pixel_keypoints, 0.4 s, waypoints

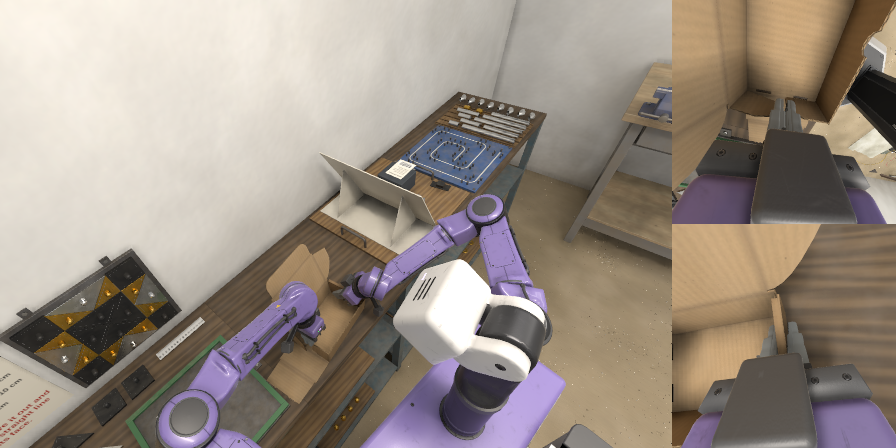R 11 220 1108, -50 27 82, 54 -64 54, 14. L -72 325 963, 9 69 72, 84 35 -43, 4. Base. Camera 976, -9 -69 -72

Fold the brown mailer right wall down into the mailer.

R524596509501605510504597505 L467638504478674502469665505 B500500500
